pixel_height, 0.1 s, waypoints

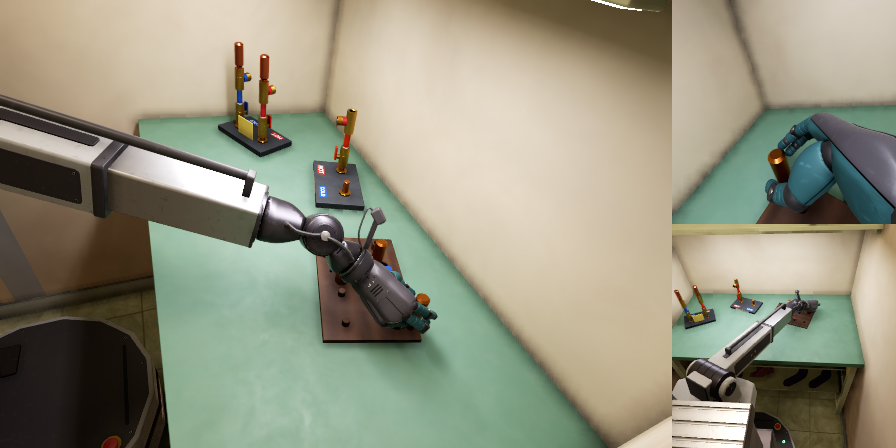R 232 523 425, 70 63 32, 42 0 -91, 44, tips 15 18 122, 23 77 123, 7 77 122, -8 31 78, -18 32 70. Base. Camera 605, 10 64 76, 99 -15 0

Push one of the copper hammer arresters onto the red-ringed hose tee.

R418305080500500500499t500500500i500500500m500500500r500500499l501500500 B500500500
